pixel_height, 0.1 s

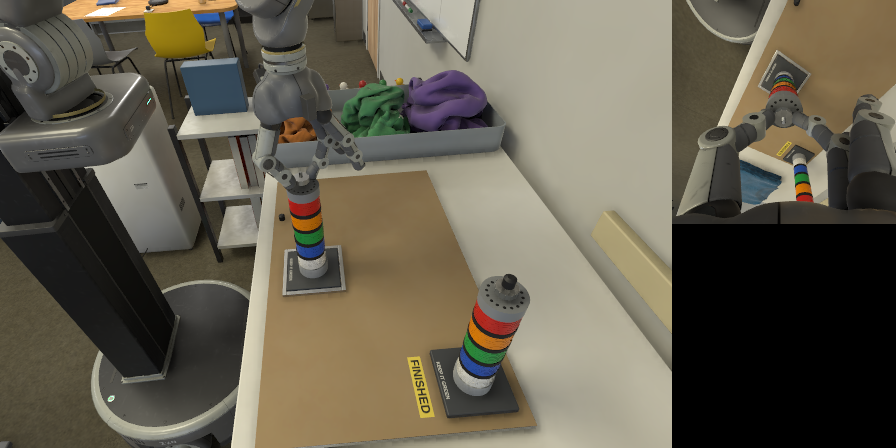R -79 362 541, 0 100 0, 84 0 54, 22, tips 0 -24 176, 30 103 173, 0 21 177, -30 98 175. Base. Camera 626, -3 67 75, 100 5 0

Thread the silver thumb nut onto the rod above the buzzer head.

R300171264500553500485t500507498i500504497m500489497r500500500 B500500500
